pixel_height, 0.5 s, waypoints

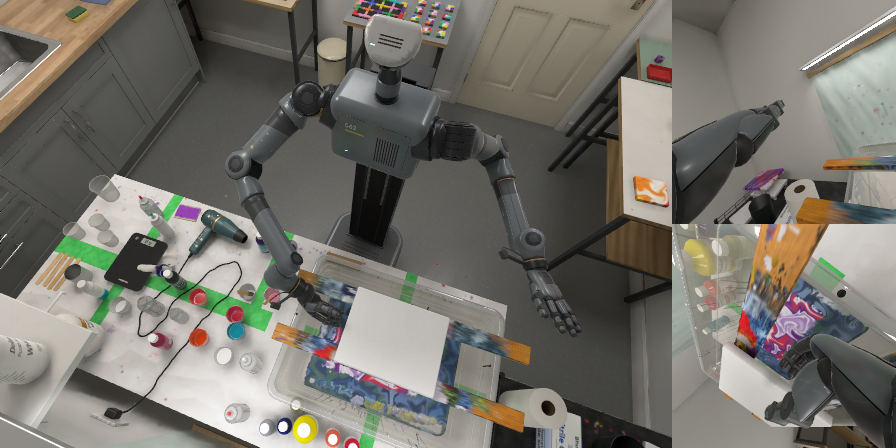R 12 1101 244, 89 -12 -43, 7 99 -11, 53, tips 17 10 124, 27 82 123, 6 76 125, -15 77 121. L 576 1009 224, -15 67 -73, -30 67 67, 28, tips 58 -103 74, 33 -143 97, 6 -153 101, -22 -144 97. Base. Camera 1365, 1 89 46, 100 -1 0

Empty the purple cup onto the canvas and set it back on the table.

R323301314496502515526t500490500i501512501m500518500r498517500 L533317355500500500501i500500500r500500499 B500500500
